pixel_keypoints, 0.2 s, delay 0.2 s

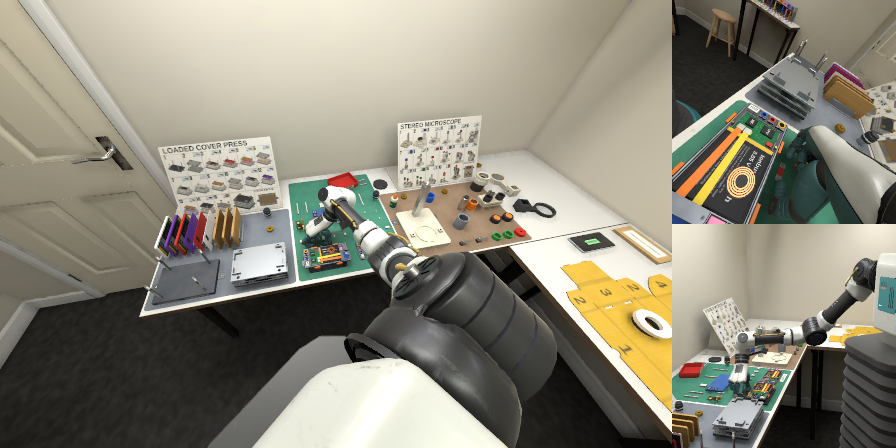R -69 87 875, 3 75 66, -98 16 -13, 19, tips 17 23 106, 17 71 108, 6 44 74, -10 41 66, -21 39 60. Base. Head -47 49. Camera 1504, 1 -65 -76

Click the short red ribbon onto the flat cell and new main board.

R479499507485532506478534507t500500500i500500500m499500500r500500500l500500499
